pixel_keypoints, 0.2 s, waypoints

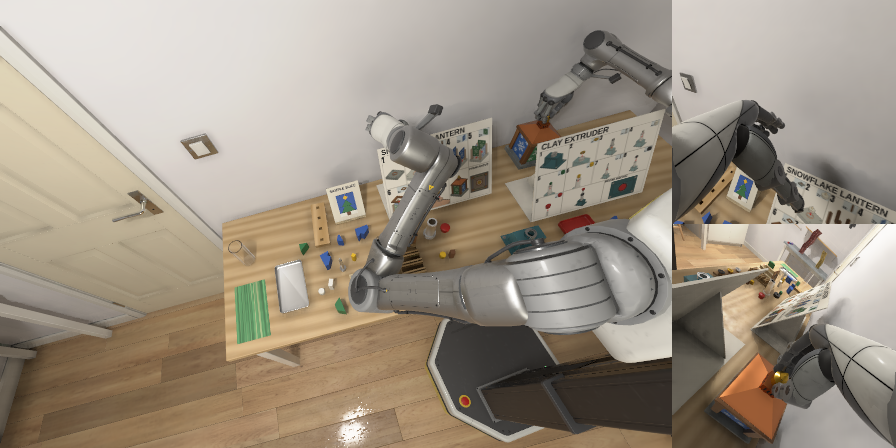R 771 -392 1105, 15 49 86, -94 34 -3, 16, tips 16 32 134, 27 64 136, 8 65 135, -11 47 60. L 168 -259 816, 46 -18 87, 80 52 -31, 104, tips 9 10 133, 25 -112 135, 7 -113 135, -11 -113 131. Base. Camera 1853, -15 -49 -86

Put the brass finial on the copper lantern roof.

R723297504710339503705342503t502531488i496485494m498484492r500499500 L546349501581370500542342500 B500499499
